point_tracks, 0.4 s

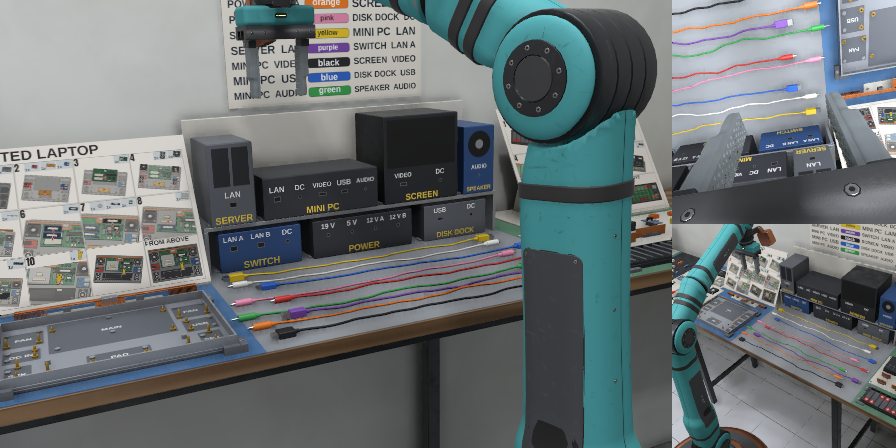R -88 -207 1063, 3 97 26, -90 14 -42, 64. Camera 415, -4 -97 -24
0: (273.5, 5.7, 1.032)
1: (303.0, 86.1, 1.080)
2: (251.7, 89.4, 1.045)

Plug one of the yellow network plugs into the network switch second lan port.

0: (309.4, 54.2, 1.059)
1: (317.8, 126.9, 1.126)
2: (290.5, 129.5, 1.106)
